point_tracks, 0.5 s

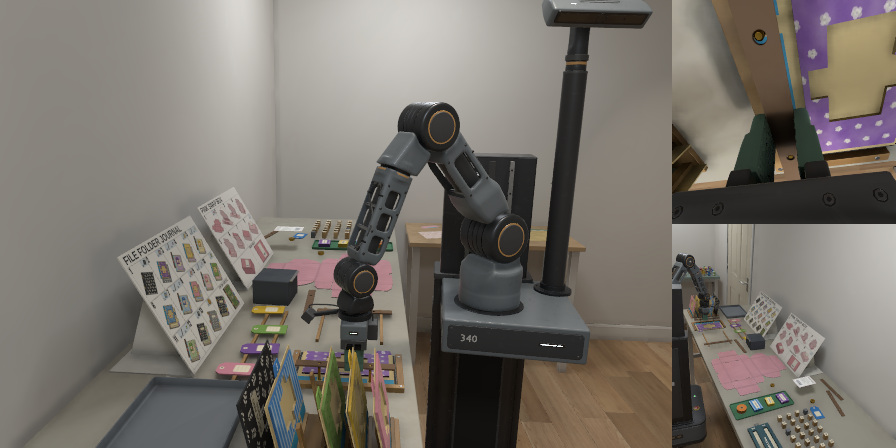R 38 290 1109, -1 97 23, 8 -23 97, 21. Base. Camera 581, 1 -97 -22
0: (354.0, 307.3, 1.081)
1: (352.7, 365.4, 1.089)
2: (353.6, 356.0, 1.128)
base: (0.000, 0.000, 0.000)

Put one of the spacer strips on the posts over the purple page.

0: (354.4, 314.6, 1.091)
1: (352.8, 371.9, 1.098)
2: (353.4, 365.3, 1.128)
